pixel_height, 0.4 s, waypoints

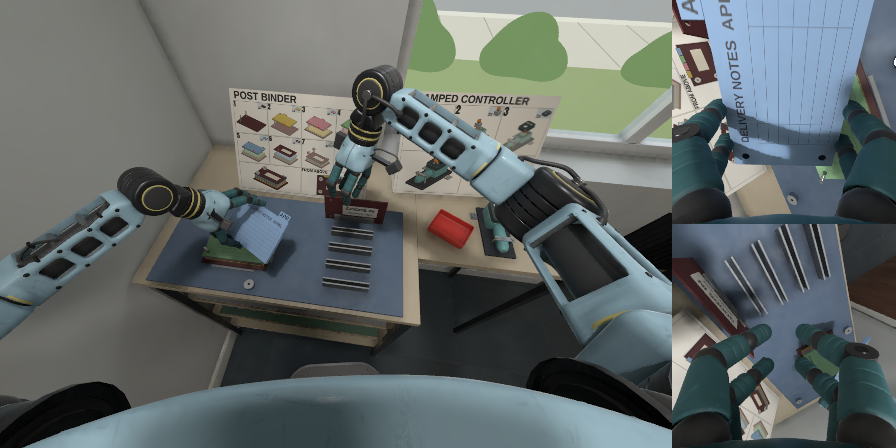R 21 437 369, -22 96 -17, -54 -27 -80, 20, tips 19 -18 131, 19 18 131, -19 18 131, -19 -18 131. L -223 512 343, 41 86 31, -49 49 -72, 99, tips 19 58 131, 19 -57 132, -19 -57 131, -19 58 132. Base. Camera 650, 0 84 54, 100 0 0

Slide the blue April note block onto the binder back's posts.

R368184186522455482499i500500500m500500500r500499500 L224224119467462526485t500481503i500530502m500531502r500471502 B500500500
